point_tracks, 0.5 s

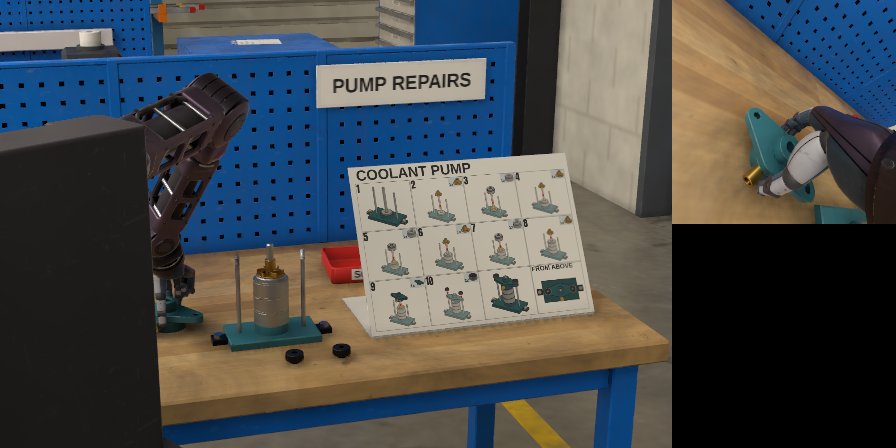R -294 153 1818, 0 96 30, 8 -29 95, 71, tips 13 -3 104, 20 81 105, 6 81 105, -9 34 54, -18 33 48. Base. Camera 712, 0 -96 -30
0: (163.9, 245.5, 1.783)
1: (161.4, 320.4, 1.775)
2: (173.5, 300.9, 1.861)
3: (0.013, -0.003, 0.104)
4: (0.020, 0.081, 0.105)
5: (0.006, 0.081, 0.105)
6: (-0.009, 0.034, 0.054)
7: (-0.018, 0.033, 0.048)
base: (0.000, 0.000, 0.000)

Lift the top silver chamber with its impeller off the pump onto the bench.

0: (166.8, 219.5, 1.763)
1: (163.5, 293.6, 1.763)
2: (176.0, 277.3, 1.837)
3: (0.013, 0.006, 0.105)
4: (0.020, 0.079, 0.106)
5: (0.005, 0.079, 0.105)
6: (-0.009, 0.034, 0.055)
7: (-0.017, 0.033, 0.050)
